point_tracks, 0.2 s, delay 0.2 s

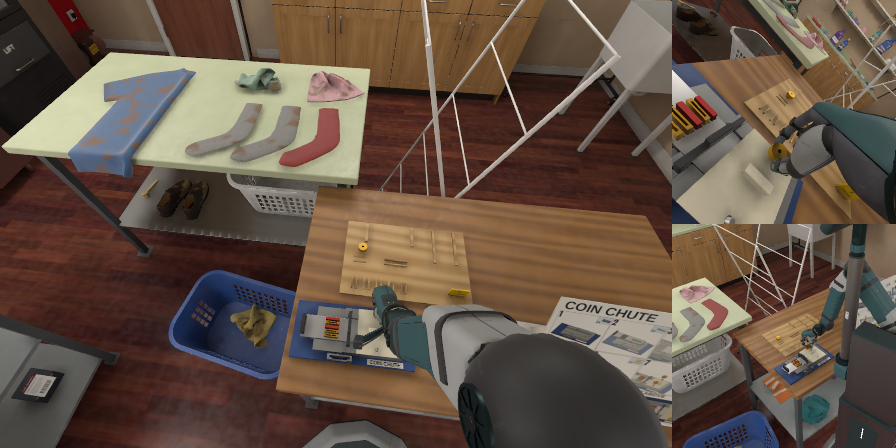R 111 228 763, 0 57 82, -2 -82 57, 10, tips 9 29 125, 21 63 125, 6 45 69. Base. Head 85 55. Camera 825, 0 -57 -82
0: (384.4, 294.0, 0.664)
1: (378.6, 317.4, 0.754)
2: (377.4, 305.9, 0.771)
3: (0.009, 0.029, 0.125)
4: (0.021, 0.063, 0.125)
5: (0.006, 0.045, 0.069)
base: (0.000, 0.000, 0.000)
head: (1.482, 0.958)

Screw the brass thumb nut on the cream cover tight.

0: (384.4, 294.0, 0.664)
1: (378.6, 317.3, 0.754)
2: (377.4, 306.1, 0.770)
3: (0.017, 0.028, 0.124)
4: (0.015, 0.066, 0.125)
head: (1.481, 0.959)
